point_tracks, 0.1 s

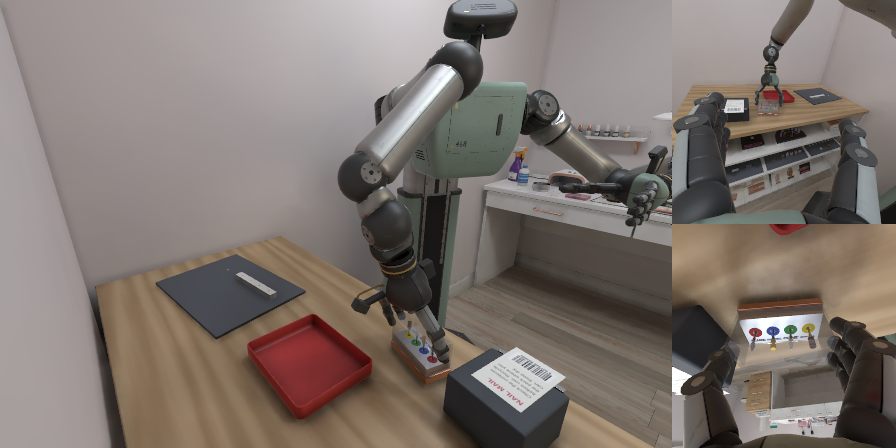R 151 195 602, 32 84 45, -39 -31 87, 105, tips 0 -64 145, 23 59 147, 0 59 147, -23 59 146. L 546 -53 684, -96 16 -21, -25 -37 89, 126, tips 0 76 145, 23 -74 147, 0 -74 147, -23 -74 147. Base. Camera 453, -1 -94 -33
0: (402.7, 279.9, 0.549)
1: (440.5, 352.3, 0.548)
2: (398.7, 311.1, 0.656)
3: (0.000, -0.064, 0.145)
4: (0.023, 0.059, 0.147)
5: (0.000, 0.059, 0.147)
6: (-0.023, 0.059, 0.146)
10: (643.0, 189.5, 0.709)
11: (567.3, 187.9, 0.750)
12: (636.0, 209.4, 0.619)
13: (0.000, 0.076, 0.145)
14: (0.023, -0.074, 0.147)
15: (0.000, -0.074, 0.147)
16: (-0.023, -0.074, 0.147)
base: (0.000, 0.000, 0.000)

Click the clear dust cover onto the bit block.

0: (402.7, 279.8, 0.548)
1: (437.7, 349.4, 0.554)
2: (400.7, 313.0, 0.650)
3: (0.000, -0.062, 0.146)
4: (0.023, 0.058, 0.147)
5: (0.000, 0.058, 0.147)
6: (-0.023, 0.058, 0.147)
10: (643.0, 189.5, 0.709)
11: (567.3, 188.0, 0.750)
12: (636.0, 209.4, 0.619)
